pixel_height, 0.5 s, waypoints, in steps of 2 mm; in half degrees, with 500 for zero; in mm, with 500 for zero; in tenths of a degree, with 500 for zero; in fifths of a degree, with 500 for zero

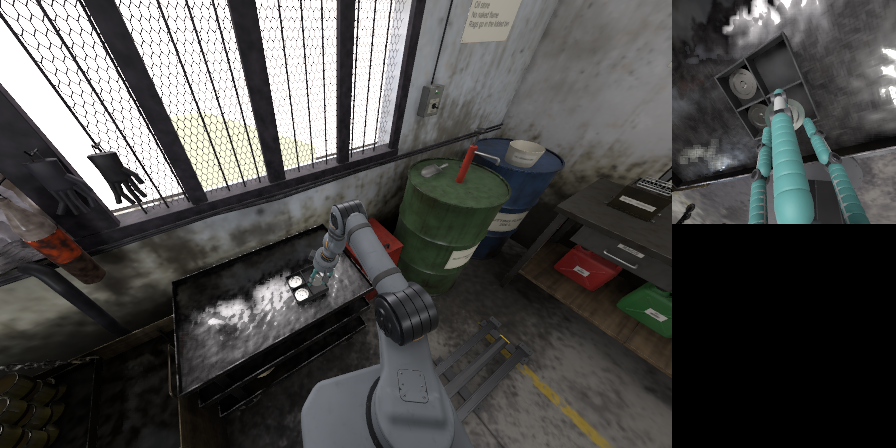R -93 910 618, -30 95 8, 67 15 73, 64. Base. Head -14 42. Camera 1590, 0 67 74, 100 0 0

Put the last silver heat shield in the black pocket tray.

R316281326500501500492 B500500500
